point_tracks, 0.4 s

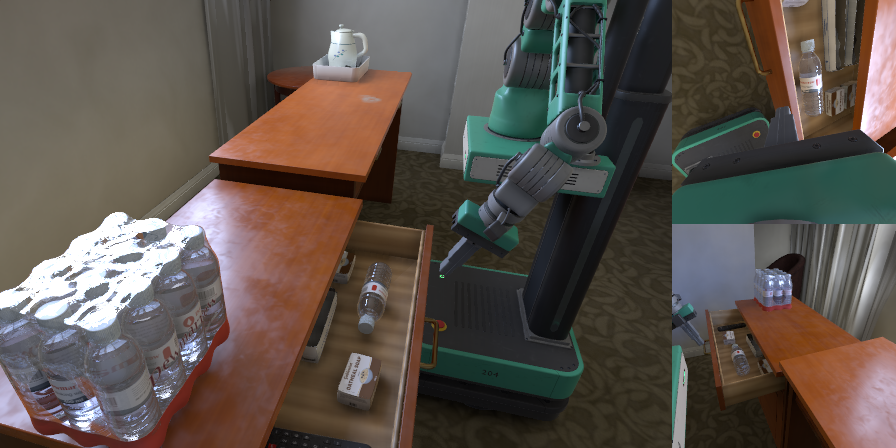R 225 87 856, -40 65 64, -87 -48 -6, 0. Camera 1228, 3 -85 -52
0: (483.8, 227.7, 0.779)
1: (450.6, 268.2, 0.856)
2: (442.1, 263.5, 0.855)

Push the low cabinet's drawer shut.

0: (487.3, 263.9, 0.822)
1: (447.2, 298.6, 0.890)
2: (440.0, 293.1, 0.887)
